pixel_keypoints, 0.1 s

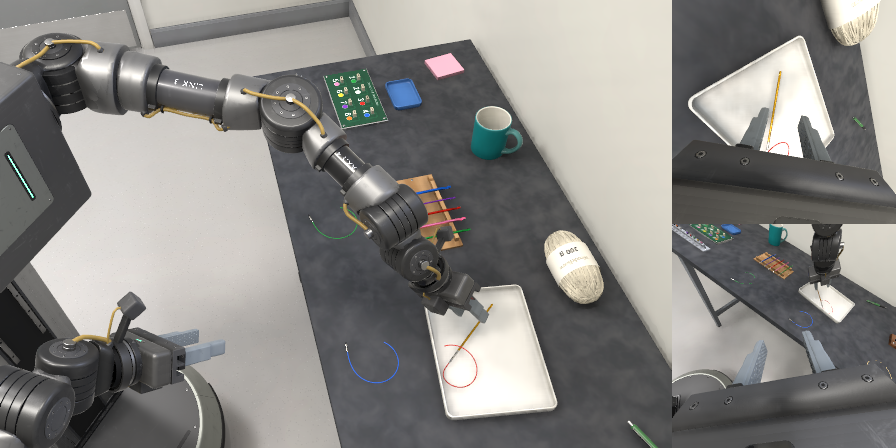R -193 173 950, 65 -6 76, 76 14 -64, 50. L 241 158 1170, 60 53 60, 64 12 -76, 42. Camera 1081, -3 -62 -78

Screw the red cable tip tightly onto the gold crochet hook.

R295702500 L587560475642620467601604487
